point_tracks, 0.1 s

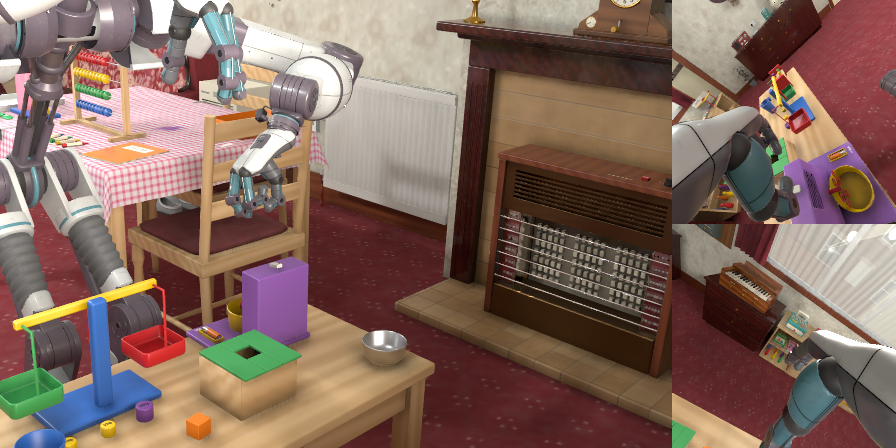R -183 -194 1071, -4 94 33, 71 26 -65, 119, tips 21 -14 152, 30 130 154, 6 130 155. L -150 -17 1577, 10 97 23, 62 -24 75, 23, tips 24 -28 134, 25 -88 135, 9 -54 93. Camera 784, 3 -94 -33
0: (197.2, -13.9, 1.031)
1: (169.4, 71.9, 1.116)
2: (231.6, 86.5, 1.025)
3: (0.021, -0.014, 0.152)
4: (0.030, 0.130, 0.154)
5: (0.006, 0.130, 0.155)
10: (251.7, 154.4, 1.549)
11: (266.5, 211.8, 1.593)
12: (251.6, 216.8, 1.561)
13: (0.024, -0.028, 0.134)
14: (0.025, -0.088, 0.135)
15: (0.009, -0.054, 0.093)

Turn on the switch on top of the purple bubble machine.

0: (197.9, -13.5, 1.031)
1: (170.0, 72.3, 1.116)
2: (232.3, 86.9, 1.026)
10: (250.9, 152.2, 1.549)
11: (265.9, 209.6, 1.593)
12: (250.8, 214.6, 1.560)
13: (0.024, -0.027, 0.133)
